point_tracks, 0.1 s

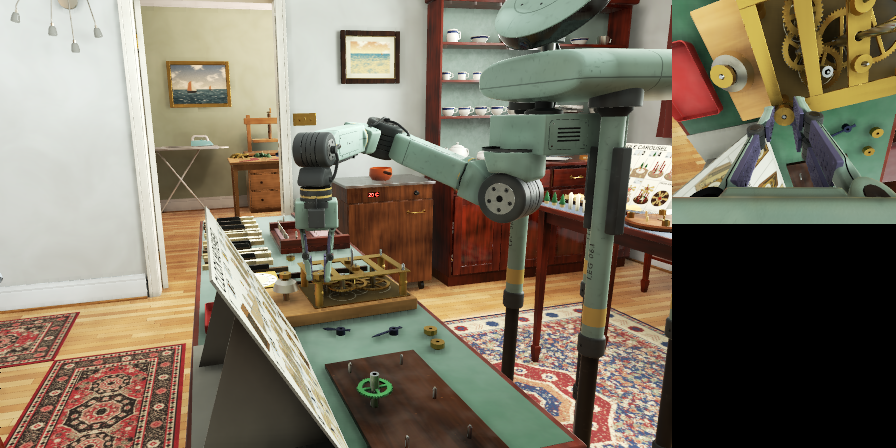R -36 96 998, 2 98 21, 100 -3 3, 22. Base. Camera 415, -2 -98 -22
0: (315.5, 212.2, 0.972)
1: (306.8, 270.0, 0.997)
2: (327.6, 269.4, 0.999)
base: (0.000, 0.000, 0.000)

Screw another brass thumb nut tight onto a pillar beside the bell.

0: (315.5, 212.2, 0.972)
1: (304.3, 270.1, 0.997)
2: (330.0, 269.2, 0.999)
